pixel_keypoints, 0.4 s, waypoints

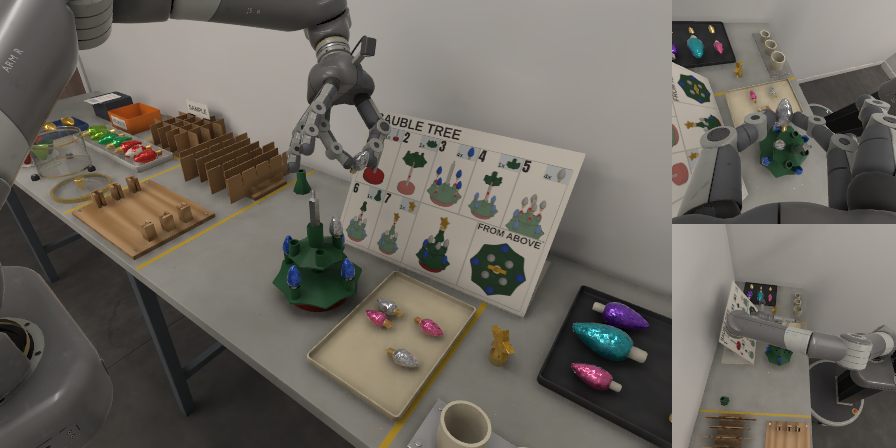R 33 -111 677, 20 95 -25, -88 6 -47, 20, tips 0 -23 176, 30 101 173, 0 20 178, -30 100 173. Base. Camera 571, -2 -83 -56

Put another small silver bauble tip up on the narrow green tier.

R465369643487430584473433602t500504499i500500500m500493498 B500500500
